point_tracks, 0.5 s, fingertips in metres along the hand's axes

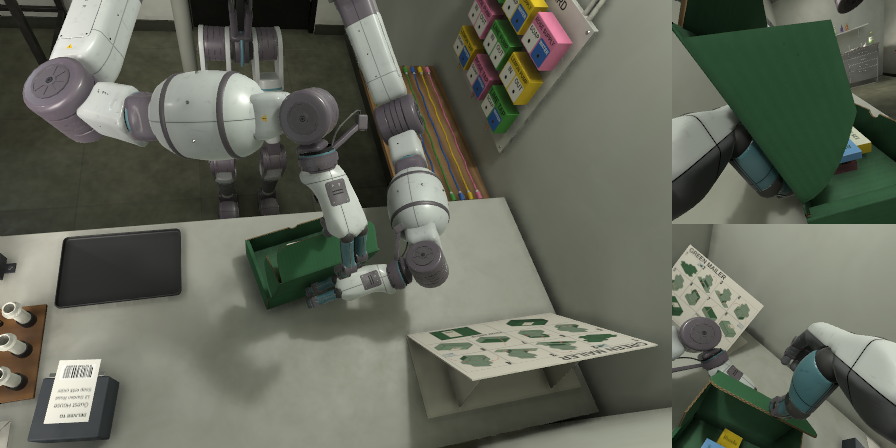R 4 43 781, -10 60 79, 42 75 -51, 64, tips 22 16 153, 29 100 154, 5 100 154. L -21 159 1008, -58 32 75, 75 -17 64, 70, tips 21 -13 153, 30 -103 154, 5 -103 154. Base. Camera 1005, 16 -49 -86
0: (345.0, 205.1, 0.686)
1: (327.8, 228.9, 0.802)
2: (346.8, 263.7, 0.760)
3 thumb: (0.022, 0.016, 0.153)
4 index: (0.029, 0.100, 0.154)
5 middle: (0.005, 0.100, 0.154)
10: (356.8, 278.0, 0.917)
11: (339.9, 283.9, 1.037)
12: (311.6, 294.1, 0.979)
13 thumb: (0.021, -0.013, 0.153)
14 index: (0.030, -0.103, 0.154)
15 middle: (0.005, -0.103, 0.154)
base: (0.000, 0.000, 0.000)

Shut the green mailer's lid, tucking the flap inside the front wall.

0: (343.8, 216.3, 0.706)
1: (324.0, 228.8, 0.826)
2: (342.0, 267.6, 0.791)
3 thumb: (0.022, 0.012, 0.153)
4 index: (0.029, 0.103, 0.154)
5 middle: (0.005, 0.104, 0.154)
10: (356.8, 278.0, 0.918)
11: (339.9, 283.9, 1.037)
12: (311.5, 294.1, 0.979)
14 index: (0.030, -0.104, 0.154)
15 middle: (0.005, -0.104, 0.154)
